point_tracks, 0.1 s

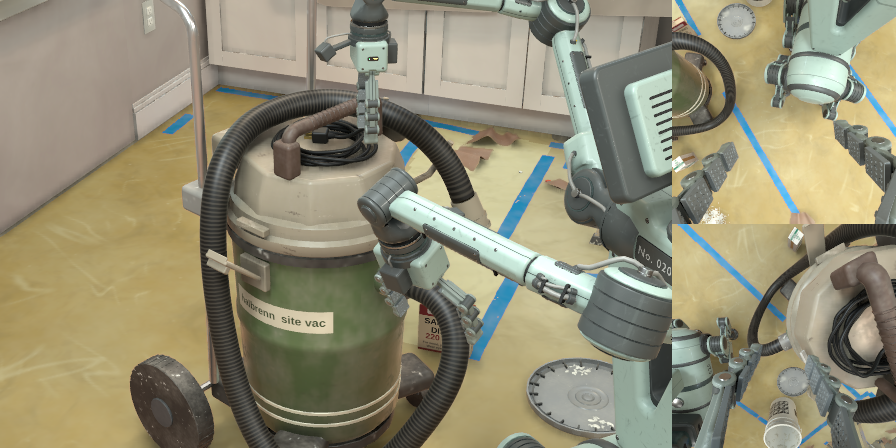R 55 -171 1810, 0 88 47, -15 -46 87, 59. L 142 141 1447, 32 71 63, 73 24 -64, 116. Camera 1529, 0 -88 -47
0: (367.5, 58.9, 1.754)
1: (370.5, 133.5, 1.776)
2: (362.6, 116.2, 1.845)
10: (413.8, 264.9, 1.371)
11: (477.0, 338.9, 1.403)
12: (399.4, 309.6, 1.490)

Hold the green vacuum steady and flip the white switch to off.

0: (367.9, 55.4, 1.761)
1: (368.1, 125.3, 1.800)
2: (365.5, 116.6, 1.835)
10: (409.3, 270.0, 1.395)
11: (478.6, 331.4, 1.436)
12: (397.3, 310.8, 1.517)
